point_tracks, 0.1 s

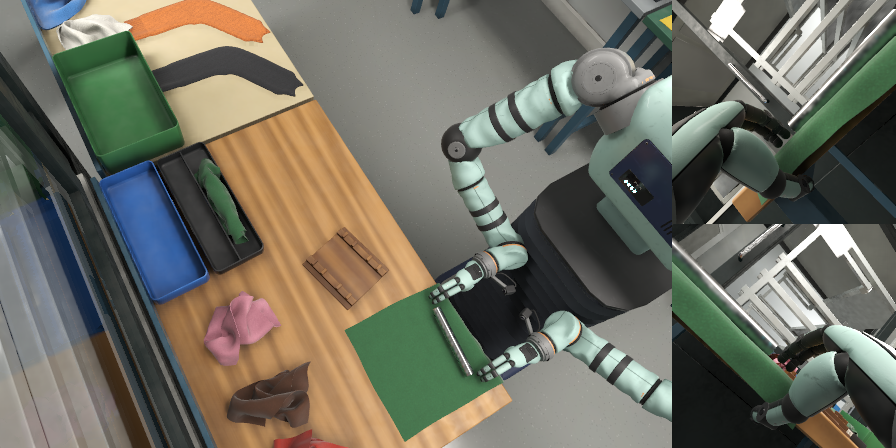R 243 172 1204, -72 58 38, -50 -5 -87, 52, tips 13 6 105, 18 71 105, 3 70 105. L 335 328 1145, -72 58 39, 50 4 87, 47, tips 13 -11 105, 18 -71 105, 4 -70 105. Base. Camera 1938, 8 -40 -91
0: (481.5, 268.9, 1.158)
1: (443.8, 295.5, 1.235)
2: (433.8, 297.9, 1.172)
3: (0.013, 0.006, 0.105)
4: (0.018, 0.071, 0.105)
5: (0.003, 0.070, 0.105)
10: (532.5, 344.3, 1.098)
11: (489.3, 367.5, 1.174)
12: (481.9, 373.7, 1.116)
13: (0.013, -0.011, 0.105)
14: (0.018, -0.071, 0.105)
15: (0.004, -0.070, 0.105)
base: (0.000, 0.000, 0.000)

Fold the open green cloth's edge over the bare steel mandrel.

0: (481.7, 268.5, 1.156)
1: (443.4, 295.4, 1.231)
2: (434.4, 297.5, 1.174)
3: (0.013, 0.009, 0.105)
4: (0.018, 0.067, 0.105)
5: (0.003, 0.067, 0.105)
10: (532.7, 344.1, 1.097)
11: (489.2, 367.5, 1.170)
12: (482.4, 373.3, 1.117)
13: (0.013, -0.013, 0.104)
14: (0.018, -0.068, 0.105)
15: (0.004, -0.067, 0.105)
